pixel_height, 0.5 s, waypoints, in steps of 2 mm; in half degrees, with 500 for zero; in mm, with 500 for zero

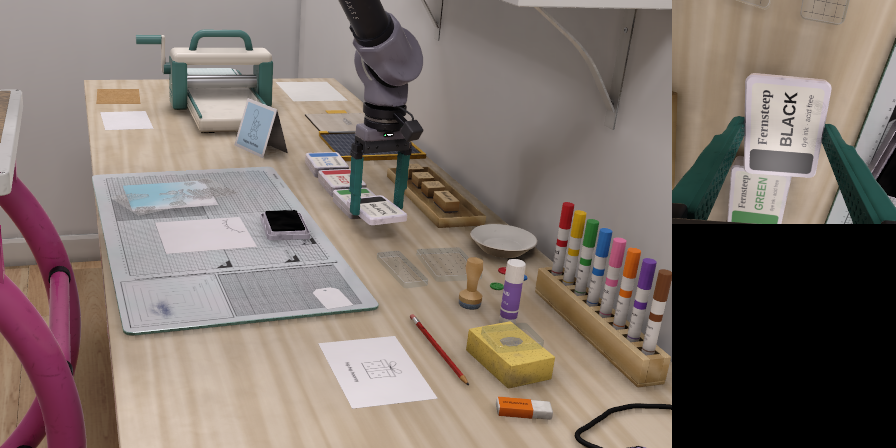R 99 518 1355, 0 100 0, -91 0 -41, 69. Camera 1328, 2 38 92, 100 -6 0

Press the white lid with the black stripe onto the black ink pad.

R314179422500500500492
